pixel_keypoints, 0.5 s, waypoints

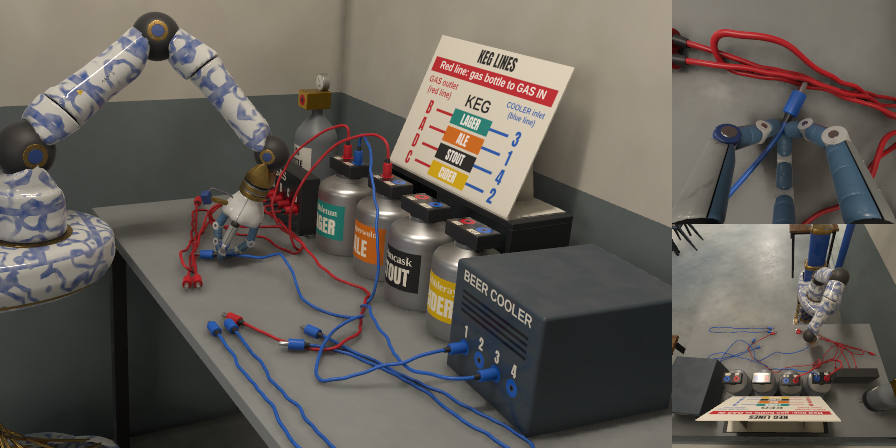R -242 61 1878, -44 82 37, 16 -33 93, 5, tips 0 -13 144, 7 5 143, -8 6 142. Base. Camera 1478, 6 -94 -33

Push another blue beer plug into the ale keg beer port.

R415429487391501489393496486t500502499i499498500m501499501 B500500500
